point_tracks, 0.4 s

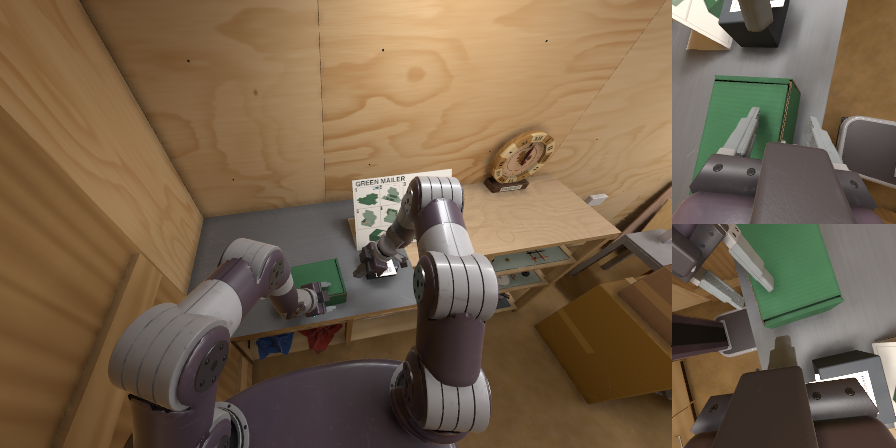R 76 170 867, -48 62 62, -9 -74 67, 0. L -26 247 866, 44 17 88, 22 93 -29, 67. Base. Camera 1795, 0 -67 -75
0: (378.0, 253.6, 0.793)
1: (357.7, 275.5, 0.860)
2: (356.8, 270.4, 0.873)
10: (308.4, 298.9, 0.760)
11: (330.0, 308.7, 0.854)
12: (324.6, 282.8, 0.879)
base: (0.000, 0.000, 0.000)

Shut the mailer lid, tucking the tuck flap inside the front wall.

0: (378.0, 253.7, 0.793)
1: (357.8, 275.6, 0.860)
2: (356.9, 270.4, 0.874)
10: (307.7, 299.4, 0.766)
11: (329.5, 309.4, 0.858)
12: (324.3, 283.7, 0.884)
